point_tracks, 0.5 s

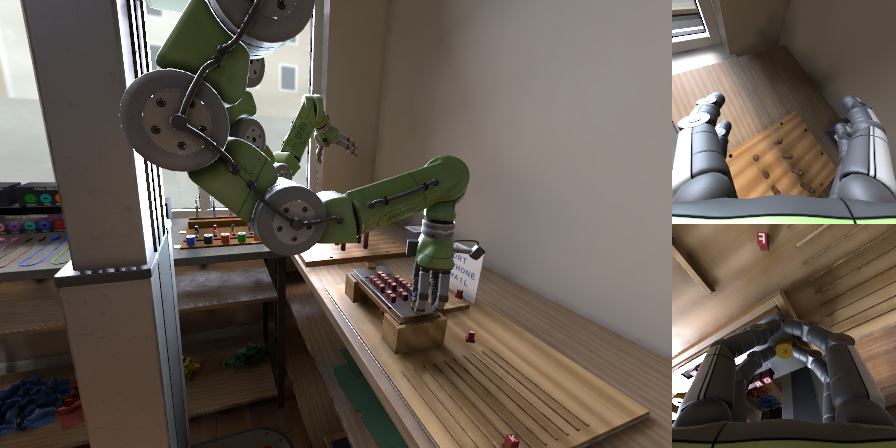R 186 164 641, -5 96 27, -13 27 -96, 2, tips 19 -10 144, 18 7 143, -18 18 146, -18 -18 146. L 3 -281 1253, 32 42 85, 95 -13 -30, 126, tips 18 74 147, 18 -74 147, -18 -74 147, -18 74 147. Base. Camera 425, 5 -96 -27
0: (433.7, 248.1, 0.608)
1: (424.8, 300.5, 0.652)
2: (426.4, 305.9, 0.631)
3: (0.019, -0.010, 0.144)
4: (0.018, 0.007, 0.143)
5: (-0.018, 0.018, 0.146)
6: (-0.018, -0.018, 0.146)
10: (325.3, 133.0, 1.151)
11: (353.4, 149.2, 1.231)
12: (318.8, 156.4, 1.274)
13: (0.018, 0.074, 0.147)
14: (0.018, -0.074, 0.147)
15: (-0.018, -0.074, 0.147)
16: (-0.018, 0.074, 0.147)
base: (0.000, 0.000, 0.000)

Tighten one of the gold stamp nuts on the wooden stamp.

0: (430.2, 250.5, 0.593)
1: (428.0, 305.7, 0.631)
2: (415.4, 307.5, 0.621)
3: (0.019, -0.016, 0.146)
4: (0.018, 0.015, 0.145)
5: (-0.018, 0.014, 0.145)
6: (-0.018, -0.013, 0.145)
10: (325.3, 132.9, 1.151)
11: (353.4, 149.2, 1.231)
12: (318.8, 156.4, 1.274)
